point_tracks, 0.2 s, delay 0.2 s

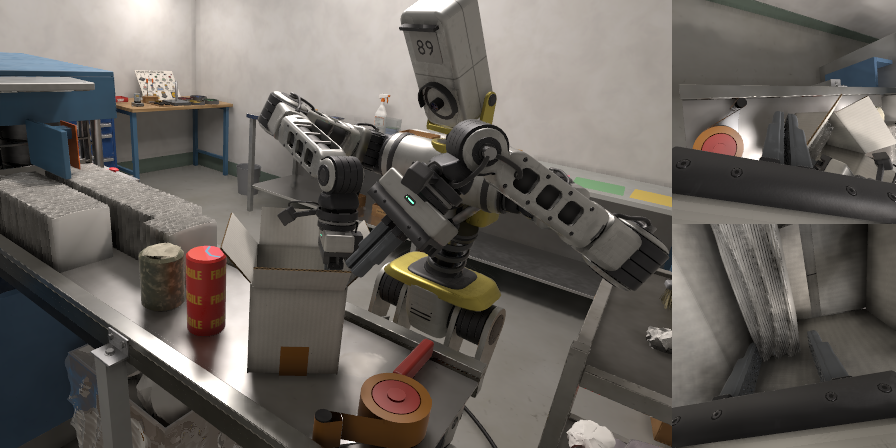R -10 123 817, -8 97 22, -11 -23 97, 54. L 30 53 618, -68 71 18, -52 -65 55, 3. Base. Camera 541, 10 -93 -36
0: (335.2, 226.8, 0.790)
1: (331.7, 302.5, 0.781)
2: (327.4, 286.4, 0.852)
10: (424.0, 197.5, 0.596)
11: (353.2, 257.2, 0.624)
12: (362.9, 269.5, 0.611)
base: (0.000, 0.000, 0.000)

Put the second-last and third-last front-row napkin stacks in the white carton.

0: (339.2, 189.2, 0.775)
1: (333.5, 266.1, 0.765)
2: (328.7, 252.3, 0.839)
10: (424.1, 197.6, 0.596)
11: (352.6, 256.4, 0.625)
12: (363.7, 270.5, 0.610)
